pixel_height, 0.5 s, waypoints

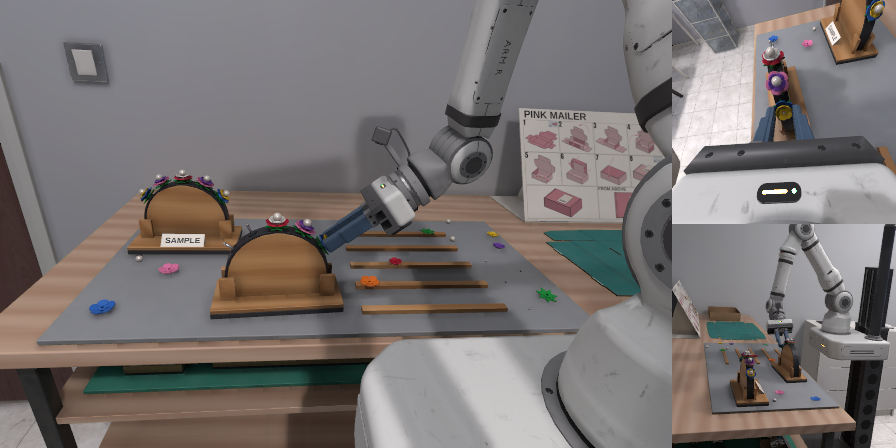R 9 251 504, -79 60 -11, -6 10 99, 24. Base. Camera 367, 2 41 91, 100 -5 0

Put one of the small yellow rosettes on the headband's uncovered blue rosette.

R332237116500500500505
